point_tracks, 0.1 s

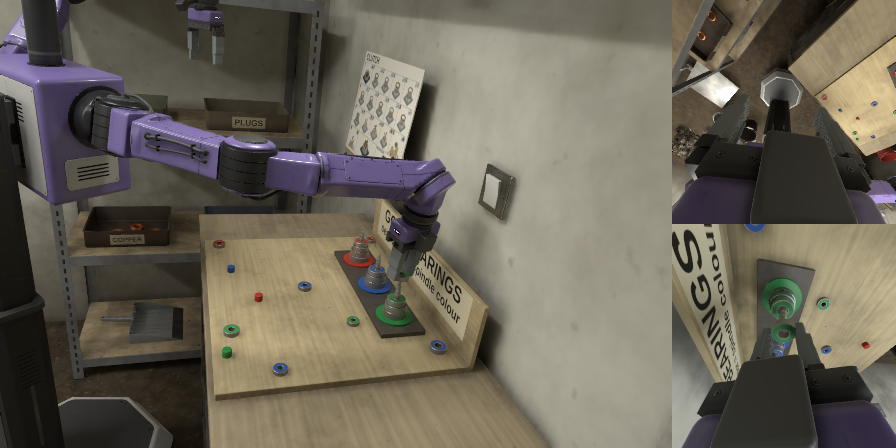R 135 97 1020, -19 84 51, -81 16 -57, 33. L -364 -465 1368, -11 91 40, 78 33 -54, 94. Base. Camera 1481, 11 -91 -40
0: (415.8, 221.2, 0.959)
1: (409.0, 266.9, 1.035)
2: (390.3, 272.3, 1.005)
10: (204.6, 10.0, 1.320)
11: (217.9, 59.6, 1.337)
12: (192.1, 53.7, 1.399)
base: (0.000, 0.000, 0.000)

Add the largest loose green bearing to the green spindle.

0: (414.4, 227.4, 0.964)
1: (406.1, 273.0, 1.037)
2: (390.9, 277.5, 1.013)
10: (204.7, 10.0, 1.320)
11: (217.9, 59.6, 1.337)
12: (192.1, 53.7, 1.399)
